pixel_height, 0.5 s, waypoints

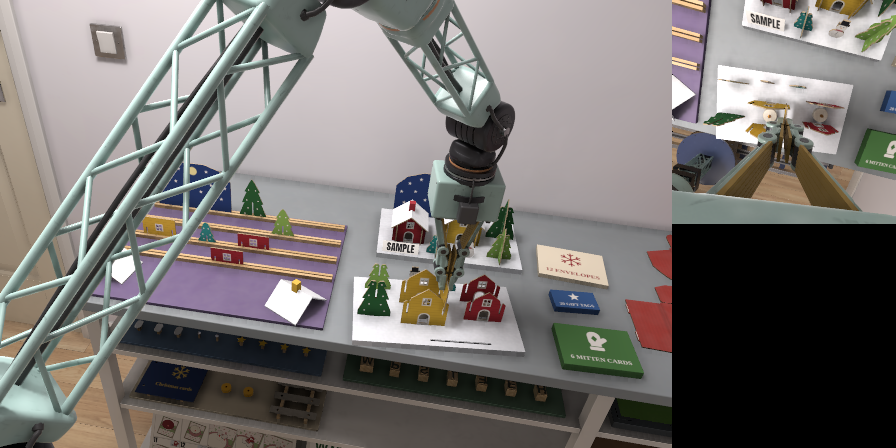R 260 741 897, 0 100 0, 100 0 -4, 1. Camera 857, 3 57 82, 100 -5 0

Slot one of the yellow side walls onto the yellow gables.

R443287089500500500499
